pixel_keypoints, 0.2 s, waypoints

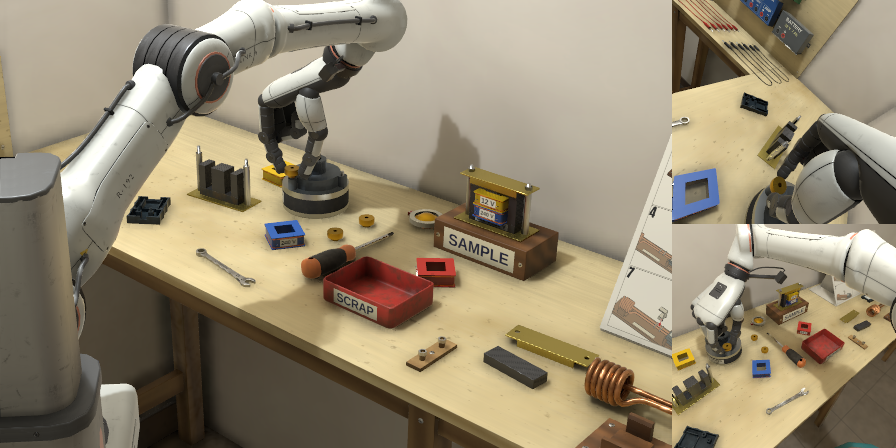R -72 -98 1846, -1 90 43, -87 -21 44, 11, tips 22 43 176, 22 89 178, 10 63 89, -14 59 80, -31 59 72. Base. Camera 799, 1 -90 -43

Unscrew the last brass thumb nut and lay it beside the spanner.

R455306499463414497449404502t500497500i499504500m500499501r500500501l501500500 B500500500
